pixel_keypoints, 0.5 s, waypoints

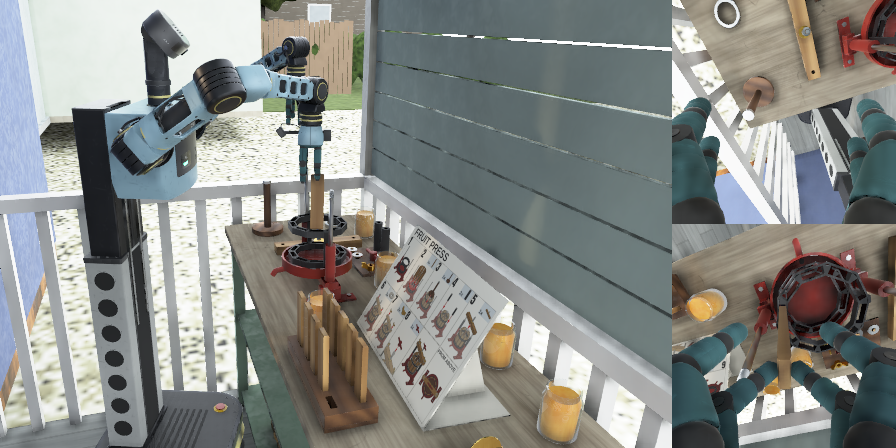R -68 -132 1513, -2 94 34, 0 -34 94, 57, tips 19 -36 131, 19 36 131, -19 12 130, -19 -12 129. L -131 -348 1855, -2 94 34, -3 34 -94, 112, tips 19 66 131, 19 -66 131, -19 -66 131, -19 66 131. Base. Camera 742, 2 -94 -34

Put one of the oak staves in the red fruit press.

R474366503t500500500i500500500m500494498r500506498 L459285500457346500461336500 B500500500
